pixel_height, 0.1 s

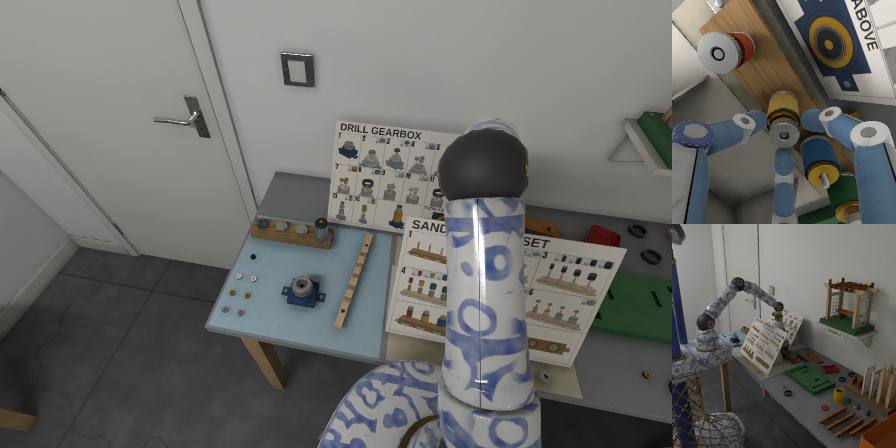R 330 669 507, 1 100 0, 96 -1 27, 35, tips 0 -25 146, 22 13 146, -22 13 146. Base. Camera 780, 0 78 63, 100 0 0

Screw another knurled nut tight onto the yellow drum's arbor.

R462232110500439500499t500500500i500499500m500500500 B500500500
